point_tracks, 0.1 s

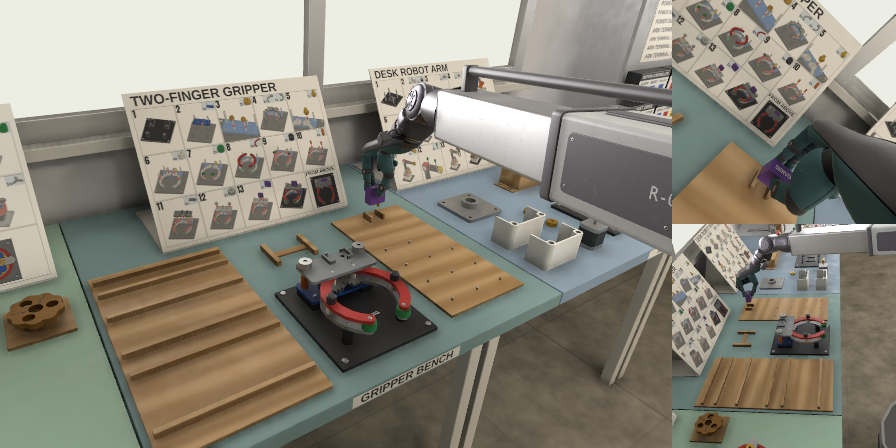R 82 -76 1058, -5 88 48, -55 -42 72, 15, tips 15 32 122, 24 62 123, 6 62 123, -8 29 70, -16 30 61. Base. Camera 510, 5 -88 -48
0: (379.5, 131.5, 1.000)
1: (379.4, 189.8, 1.045)
2: (369.2, 183.7, 1.070)
3: (0.015, 0.032, 0.122)
4: (0.024, 0.062, 0.123)
5: (0.006, 0.062, 0.123)
6: (-0.008, 0.029, 0.070)
7: (-0.016, 0.030, 0.061)
base: (0.000, 0.000, 0.000)

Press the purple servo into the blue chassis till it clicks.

0: (377.5, 121.4, 0.965)
1: (375.3, 181.0, 1.014)
2: (369.1, 177.4, 1.029)
3: (0.017, 0.049, 0.115)
4: (0.022, 0.054, 0.121)
5: (0.006, 0.055, 0.119)
6: (-0.008, 0.028, 0.066)
7: (-0.016, 0.030, 0.059)
